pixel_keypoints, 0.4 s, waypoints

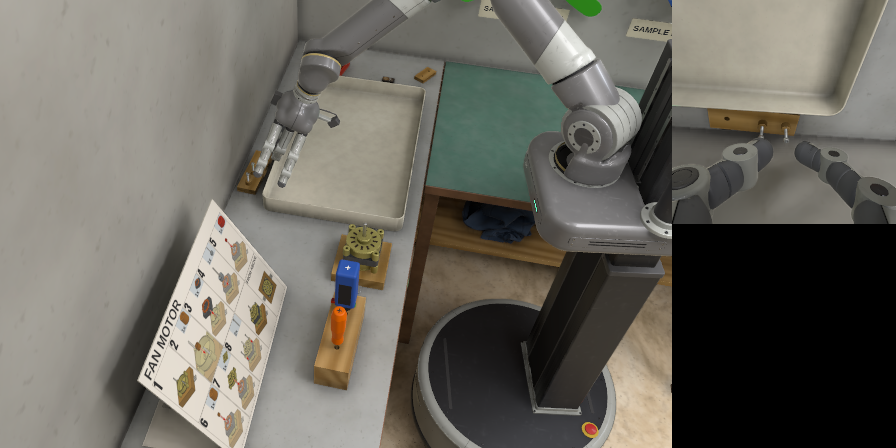R -141 -188 1668, -40 61 69, -14 70 -70, 19, tips 0 -22 176, 30 125 157, 0 20 178, -30 125 157. Camera 1255, 3 -67 -74

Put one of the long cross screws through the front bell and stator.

R440321527427370525427386522t500500500i500500500m500500500r500500501
